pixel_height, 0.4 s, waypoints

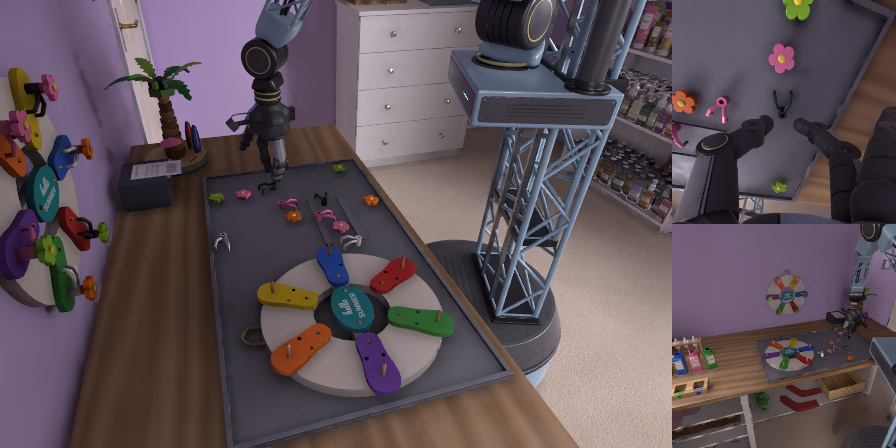R -158 512 980, -3 100 4, -49 -6 87, 26, tips 0 -26 176, 30 123 158, 0 23 178, -30 125 157. Camera 579, 0 57 82, 100 -1 0

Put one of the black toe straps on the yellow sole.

R272174049500499499499t500500500i500502499m500500500r500500501
